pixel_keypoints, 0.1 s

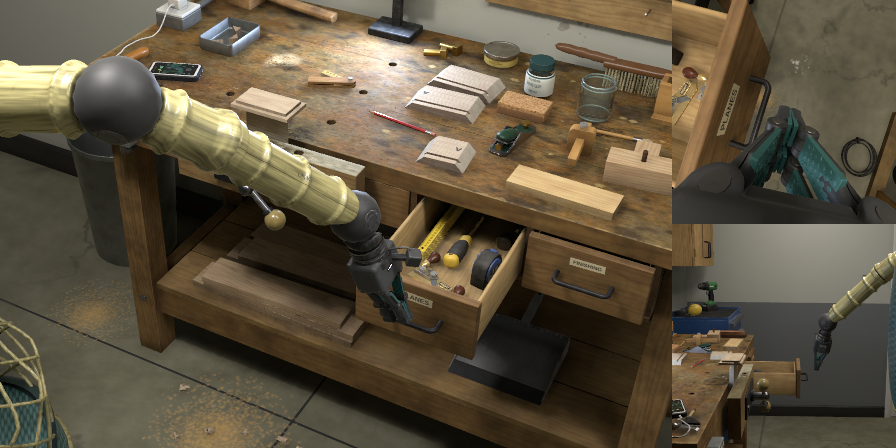R 108 160 1773, 34 75 57, -44 66 -61, 0. Camera 2025, 1 -80 -59

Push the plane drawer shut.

R539585517561649516557661516
